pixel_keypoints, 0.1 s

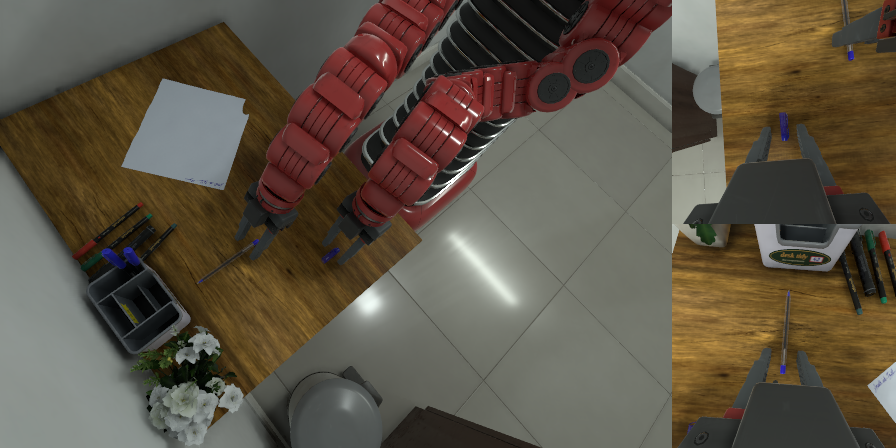R -161 37 636, -48 56 67, -64 -75 17, 35. L 0 49 657, -39 51 76, -64 -75 17, 35. Camera 1400, 15 -34 -93

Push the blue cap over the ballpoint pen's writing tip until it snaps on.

R432477511418551509400518509 L526492513488525511506557512
